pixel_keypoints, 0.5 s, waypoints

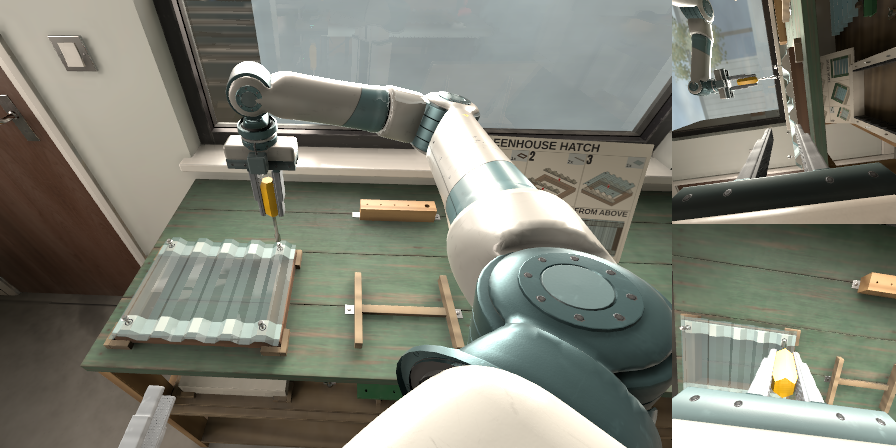R -140 -33 687, -1 72 70, 100 4 -3, 28. L -295 294 522, 4 -70 71, 0 71 70, 40. Base. Head -45 44. Camera 643, 0 -72 -70

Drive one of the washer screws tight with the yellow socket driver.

R429416515432483512441483514 L286881500 B500500500
